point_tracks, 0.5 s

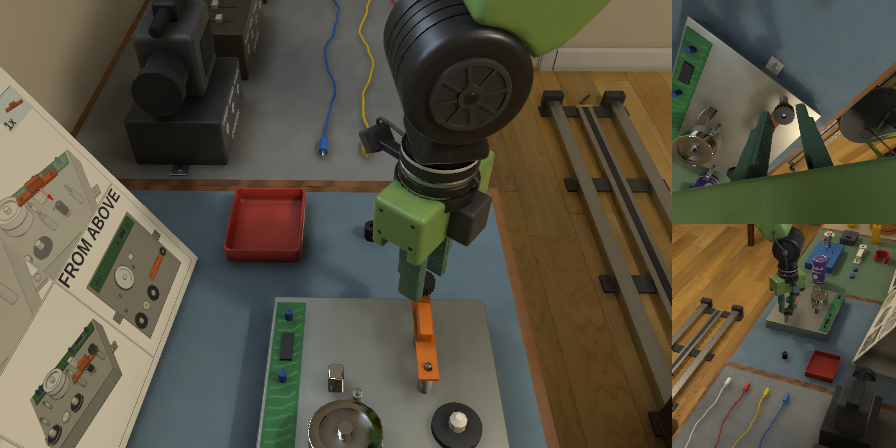R 84 57 587, 1 70 71, 64 -55 54, 30. Base. Camera 540, -1 -70 -71
0: (434.0, 189.6, 0.502)
1: (406.2, 296.9, 0.574)
2: (435.2, 265.7, 0.601)
base: (0.000, 0.000, 0.000)

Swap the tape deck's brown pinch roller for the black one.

0: (434.7, 185.0, 0.498)
1: (396.1, 280.5, 0.581)
2: (446.9, 274.4, 0.586)
